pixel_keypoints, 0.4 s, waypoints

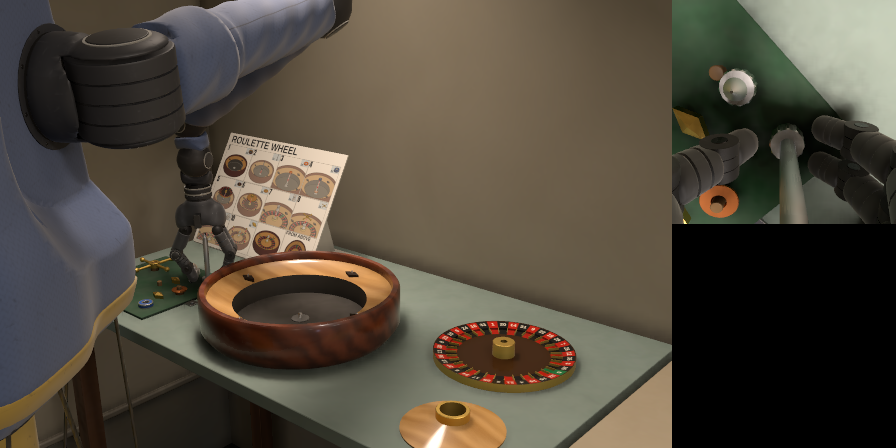R -293 110 1912, 5 95 31, 100 -5 -1, 39, tips 0 -31 176, 15 30 178, -15 30 178. Base. Camera 716, -3 -95 -31

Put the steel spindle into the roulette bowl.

R365499500361574500380573500t500508500i500491500m500491500 B500500500
